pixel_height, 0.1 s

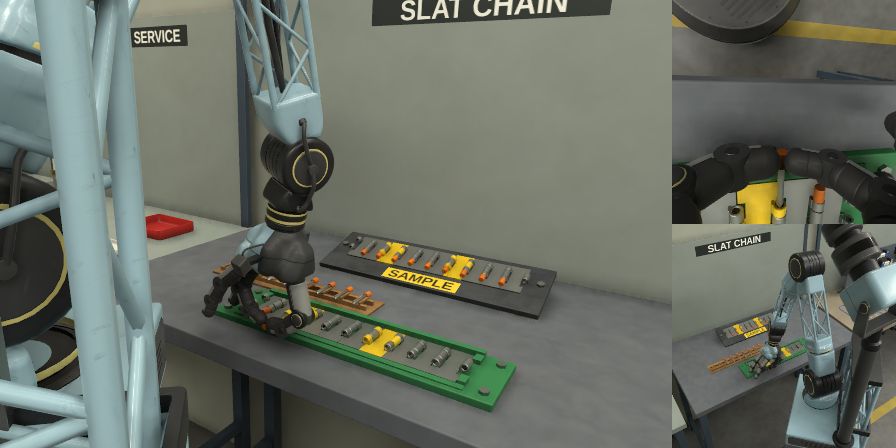R -105 372 741, -19 98 10, -82 -21 53, 2, tips 0 -15 158, 30 94 176, 0 10 160, -30 94 177. Camera 394, 1 26 96, 100 -2 0

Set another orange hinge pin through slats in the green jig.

R266324022500500500498t500515491i500500500m500477484r500500500
